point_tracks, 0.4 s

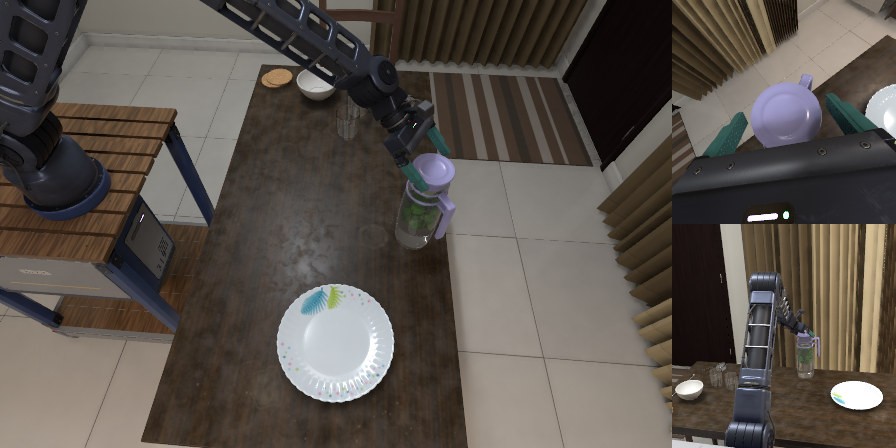R 211 -123 799, 63 70 35, -52 71 -48, 110. Camera 878, 0 -56 -83
0: (401.1, 122.8, 0.757)
1: (443.9, 148.1, 0.829)
2: (420.1, 186.3, 0.768)

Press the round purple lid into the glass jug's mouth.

0: (400.0, 115.2, 0.744)
1: (443.1, 141.6, 0.817)
2: (418.9, 180.0, 0.756)
